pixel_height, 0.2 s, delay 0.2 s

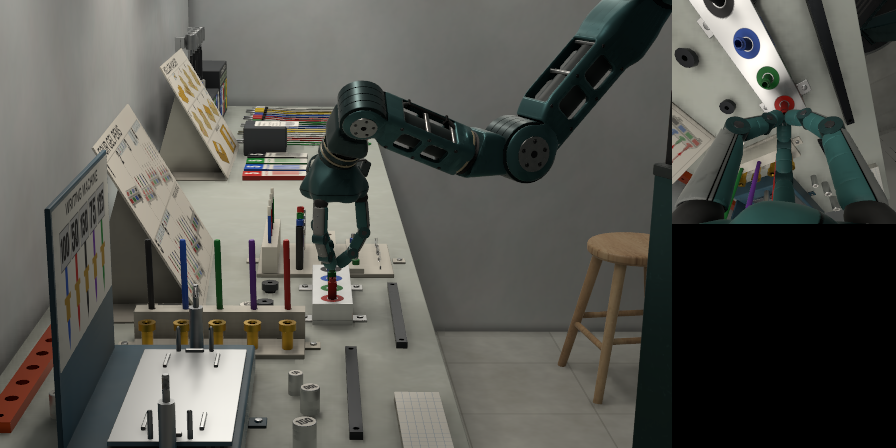R 1 468 1598, 0 100 1, 53 0 -85, 2, tips 0 -9 153, 9 5 152, -8 4 152. Base. Camera 564, 0 25 97, 100 -1 0

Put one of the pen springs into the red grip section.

R331262089499500500498t500503499i496497498m504498498 B500500500
